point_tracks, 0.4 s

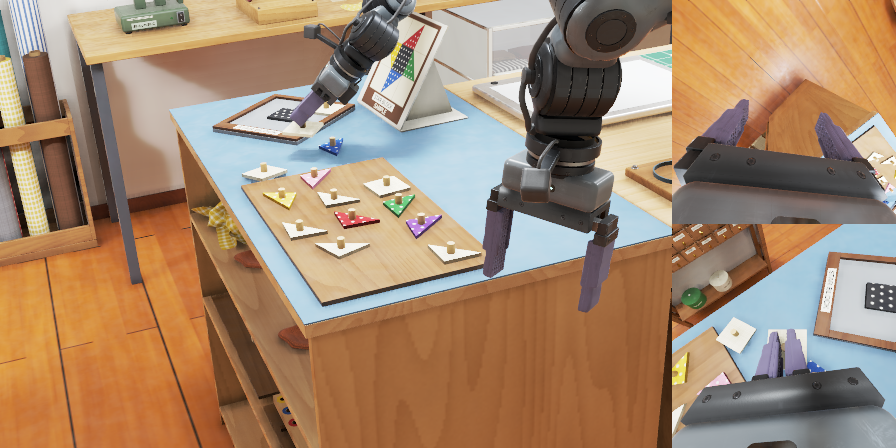R -66 -202 1753, -64 61 47, 18 -47 86, 11. L 205 55 949, -6 91 42, -79 -29 53, 94. Base. Camera 653, -7 -90 -43
0: (341.1, 69.6, 1.697)
1: (297.8, 117.1, 1.740)
2: (301.3, 110.9, 1.766)
10: (558.3, 166.2, 0.899)
11: (489.7, 259.9, 0.979)
12: (593.1, 296.8, 0.918)
base: (0.000, 0.000, 0.000)

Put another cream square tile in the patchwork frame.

0: (330.0, 59.9, 1.772)
1: (290.3, 102.1, 1.831)
2: (294.0, 98.3, 1.847)
10: (558.2, 166.2, 0.898)
11: (489.7, 260.0, 0.979)
12: (593.2, 296.8, 0.918)
